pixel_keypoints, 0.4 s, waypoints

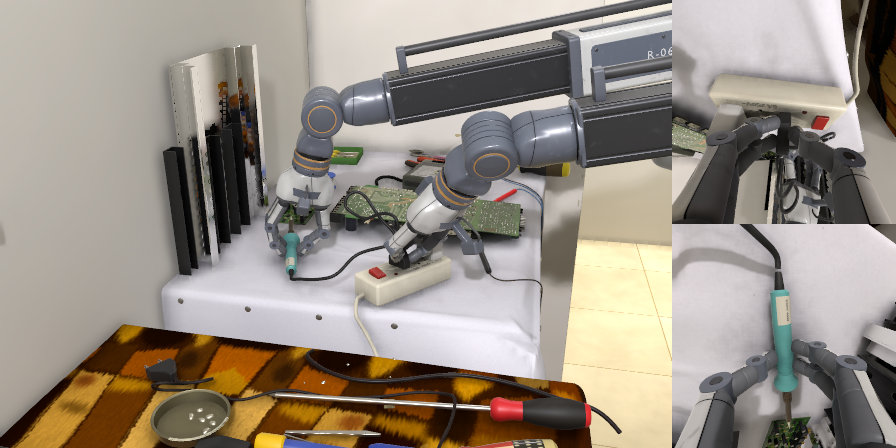R -74 38 1132, -22 85 48, -98 -17 -14, 13, tips 0 -15 144, 12 15 146, -12 16 146. L 101 42 1000, -35 56 75, -77 28 -57, 7, tips 0 12 144, 12 -12 146, -12 -13 146. Camera 489, -3 -92 -38

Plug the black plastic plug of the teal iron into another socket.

R470439500461533499450530501t500513494i500490496m500489496 L588471500548542503558537498t500469481i500525487m500525487
